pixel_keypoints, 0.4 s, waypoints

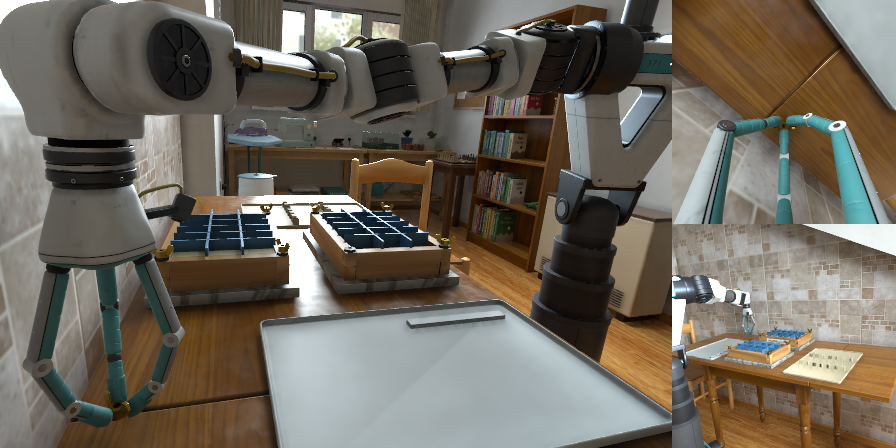R -199 164 354, -5 97 26, 50 25 -83, 10, tips 0 -11 200, 10 5 199, -11 7 200. Base. Camera 288, 5 -96 -26

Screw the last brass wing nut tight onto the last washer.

R304426528308611505319621545t500508498i491495497m511493496 B500501500
